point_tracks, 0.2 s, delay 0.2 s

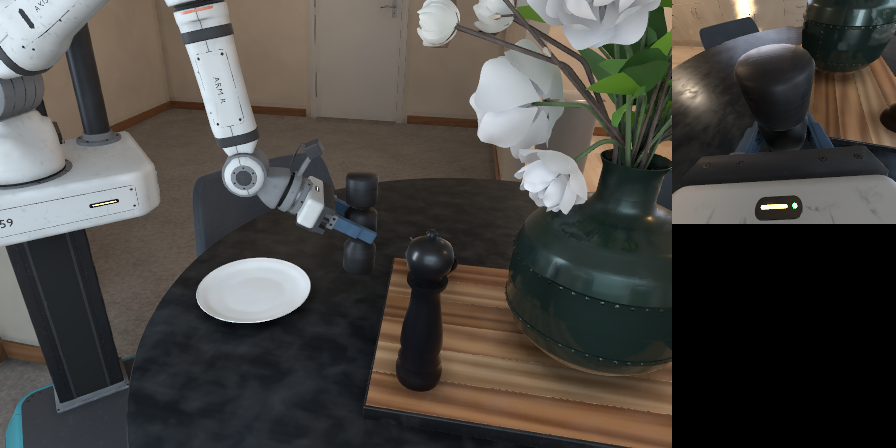R 52 5 854, 88 41 24, 4 44 -90, 55. Camera 1295, 0 -89 -46
0: (302.5, 196.6, 0.825)
1: (362.8, 216.7, 0.888)
2: (367.1, 236.0, 0.820)

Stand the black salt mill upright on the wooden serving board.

0: (340.2, 213.0, 0.774)
1: (407.5, 241.2, 0.809)
2: (404.5, 261.5, 0.752)
